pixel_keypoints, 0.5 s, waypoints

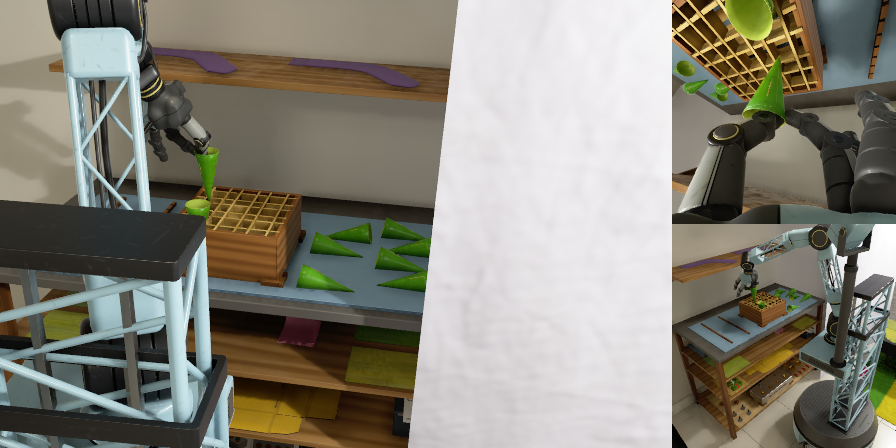R -315 -169 1542, 37 60 71, -81 -17 56, 0, tips 0 -10 175, 30 95 177, 0 9 177, -30 94 176. Base. Camera 781, 4 -90 -43

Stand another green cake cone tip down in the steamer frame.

R333363513365418513359416513t500512494i500501499m500482492r500500500 B500500500
